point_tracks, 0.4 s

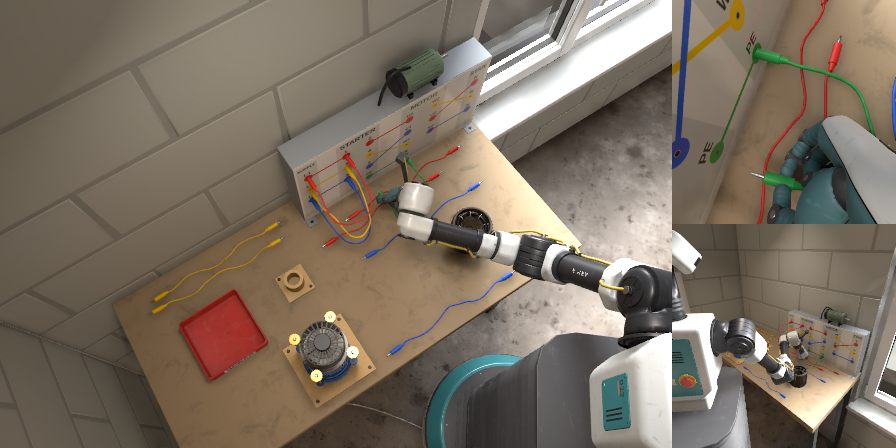R 127 -69 1522, -68 15 72, 69 -22 69, 1, tips 17 34 106, 19 56 108, 7 45 63, -10 43 56, -22 42 51. Base. Camera 1418, -5 -39 -92
0: (415.3, 189.4, 1.435)
1: (378.8, 198.5, 1.515)
2: (383.7, 197.1, 1.529)
3: (0.017, 0.034, 0.106)
4: (0.019, 0.056, 0.108)
5: (0.007, 0.045, 0.063)
6: (-0.010, 0.043, 0.056)
7: (-0.022, 0.042, 0.051)
base: (0.000, 0.000, 0.000)

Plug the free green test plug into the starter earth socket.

0: (406.6, 182.3, 1.450)
1: (372.0, 190.3, 1.534)
2: (376.9, 189.3, 1.547)
3: (0.018, 0.040, 0.104)
4: (0.020, 0.049, 0.105)
5: (0.007, 0.044, 0.063)
7: (-0.021, 0.042, 0.052)
